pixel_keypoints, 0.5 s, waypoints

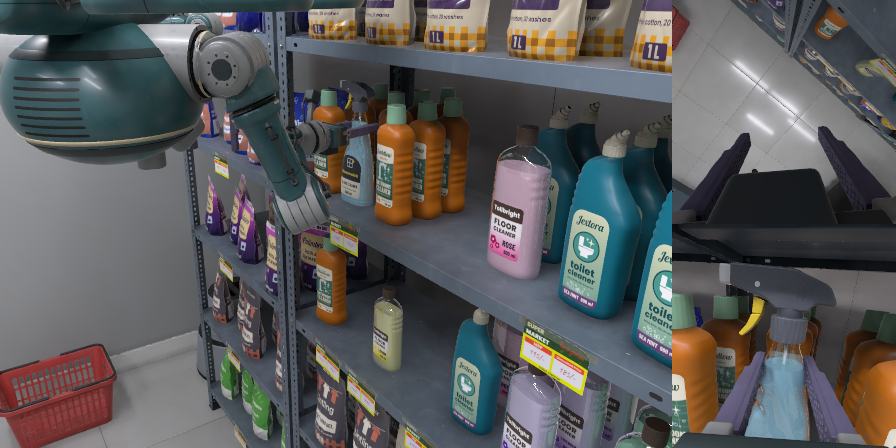R 63 -217 1257, 70 -26 67, 72 25 -65, 44. L -252 -166 1178, 0 93 36, 98 7 -19, 80. Camera 1647, 0 -93 -36

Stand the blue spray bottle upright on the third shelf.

R489357497519343495537348500 L373291500
